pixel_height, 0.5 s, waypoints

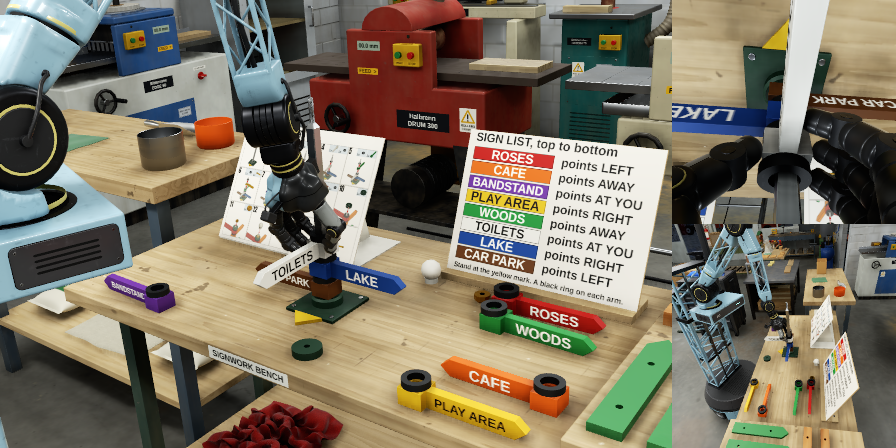R -79 561 1395, 20 93 31, -81 -3 59, 43, tips 0 -31 175, 30 23 176, 0 35 179, -30 33 178. Base. Camera 711, -3 36 93, 100 7 0

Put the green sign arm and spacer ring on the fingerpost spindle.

R290204230500516500530t500482501i500523503m500513499r500514500 B500500500
